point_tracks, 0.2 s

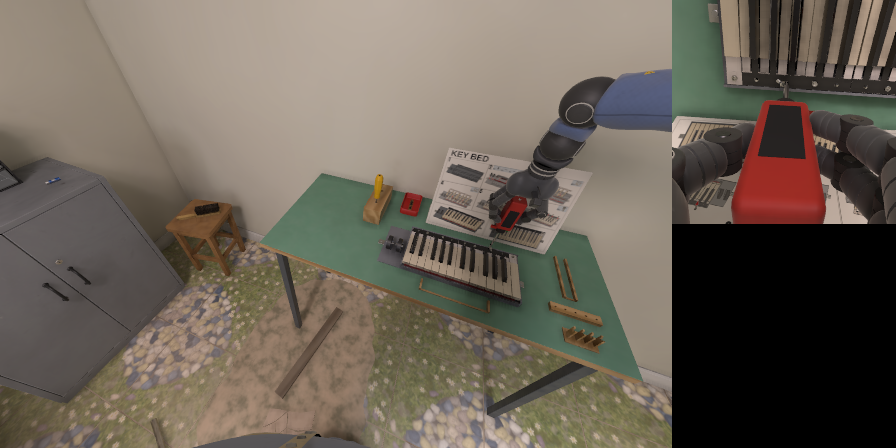R 533 -22 771, 9 61 79, -91 -26 31, 36, tips 0 -30 176, 15 28 177, -15 28 177. Base. Camera 705, -1 -73 -69
0: (527.9, 187.7, 0.676)
1: (518.2, 218.2, 0.762)
2: (497.8, 213.6, 0.779)
3: (0.000, -0.030, 0.176)
4: (0.015, 0.028, 0.177)
5: (-0.015, 0.028, 0.177)
base: (0.000, 0.000, 0.000)

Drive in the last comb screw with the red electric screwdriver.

0: (527.4, 187.9, 0.678)
1: (515.1, 217.7, 0.766)
2: (500.2, 214.3, 0.779)
3: (0.000, -0.002, 0.165)
4: (0.015, 0.006, 0.170)
5: (-0.015, 0.007, 0.170)
